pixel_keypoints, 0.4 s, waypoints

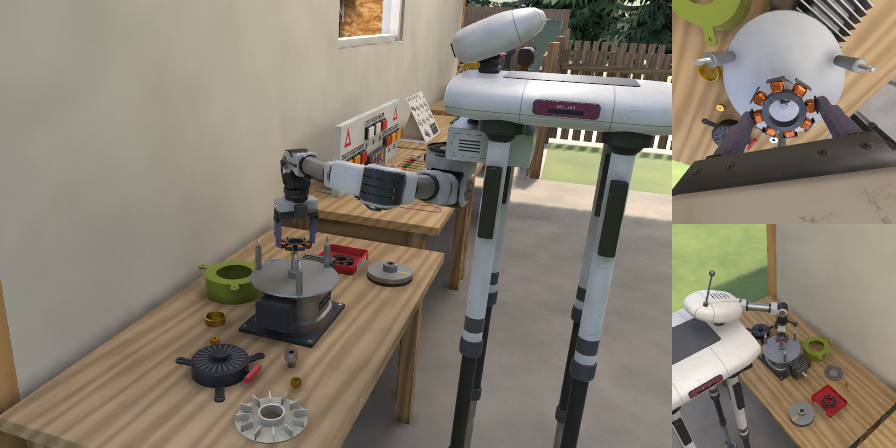R -111 45 1685, -4 94 33, 91 -10 40, 88. Base. Camera 850, 3 -94 -33

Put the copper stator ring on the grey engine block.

R460478507442542508475536505
